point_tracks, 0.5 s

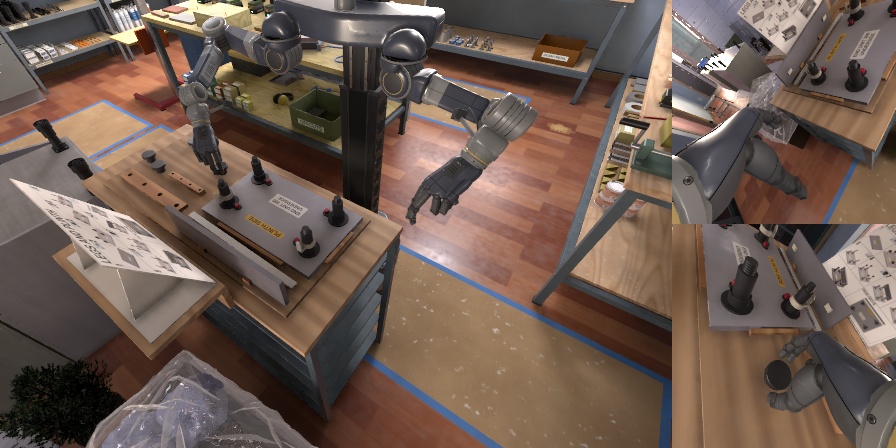R -412 -209 1143, 8 66 75, 22 72 -66, 59, tips 15 10 125, 24 84 126, 6 84 126, -10 40 66, -21 39 59. L 223 -35 740, 4 66 75, 92 -32 24, 96, tips 15 12 123, 23 -106 124, 6 -106 125, -10 -40 66, -22 -39 60. Base. Camera 1605, -4 -67 -75
0: (205.4, 134.4, 1.054)
1: (218.6, 157.2, 1.169)
2: (218.2, 170.5, 1.117)
3: (0.015, 0.010, 0.125)
4: (0.024, 0.084, 0.126)
5: (0.006, 0.084, 0.126)
6: (-0.010, 0.040, 0.066)
7: (-0.021, 0.039, 0.059)
10: (443.5, 166.0, 0.650)
11: (453.5, 199.9, 0.753)
12: (410.6, 215.7, 0.726)
13: (0.015, 0.012, 0.123)
14: (0.023, -0.106, 0.124)
15: (0.006, -0.106, 0.125)
16: (-0.010, -0.040, 0.066)
17: (-0.022, -0.039, 0.060)
base: (0.000, 0.000, 0.000)

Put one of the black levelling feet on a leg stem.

0: (207.1, 134.0, 1.054)
1: (218.5, 156.9, 1.170)
2: (218.5, 170.4, 1.118)
4: (0.024, 0.083, 0.126)
7: (-0.022, 0.039, 0.059)
10: (443.4, 166.1, 0.650)
11: (453.4, 200.0, 0.753)
12: (410.4, 215.8, 0.726)
17: (-0.021, -0.039, 0.059)
